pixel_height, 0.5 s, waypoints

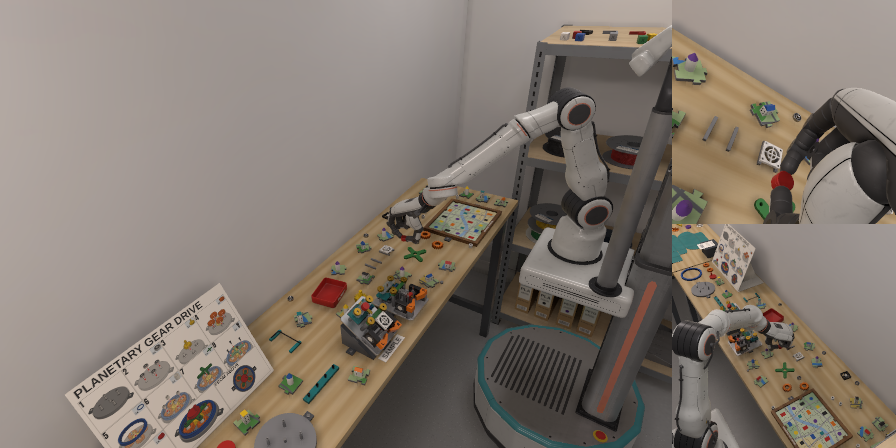R 178 900 1275, 1 100 2, -69 -1 73, 6, tips 24 47 154, 25 84 157, 9 64 89, -15 61 79, -31 59 72. Base. Camera 1004, -4 54 84, 100 8 0

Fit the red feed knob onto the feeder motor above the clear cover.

R389266106498481500494t501506498i501494498m500499501r500500499l501500500 B500500500
